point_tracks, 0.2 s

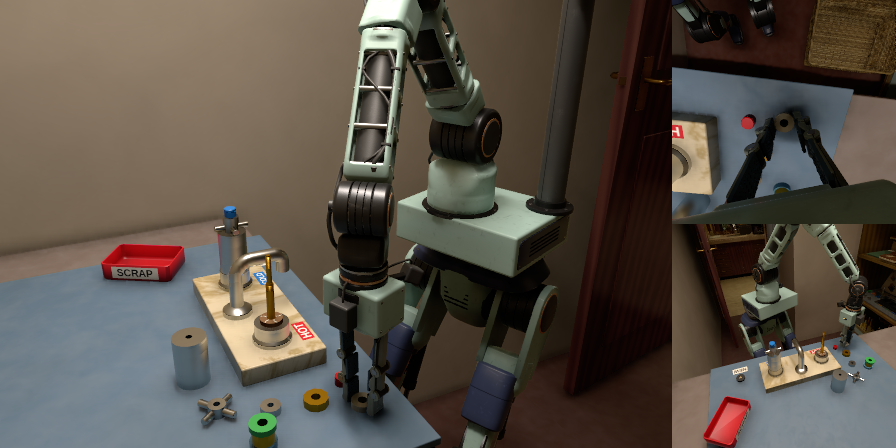R 38 238 842, 1 92 39, 74 26 -63, 32. Base. Camera 581, 0 -92 -39
0: (362.2, 318.4, 0.795)
1: (348.0, 383.0, 0.858)
2: (376.1, 398.9, 0.825)
base: (0.000, 0.000, 0.000)

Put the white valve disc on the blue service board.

0: (362.2, 318.5, 0.795)
1: (344.7, 381.2, 0.862)
2: (379.8, 401.0, 0.822)
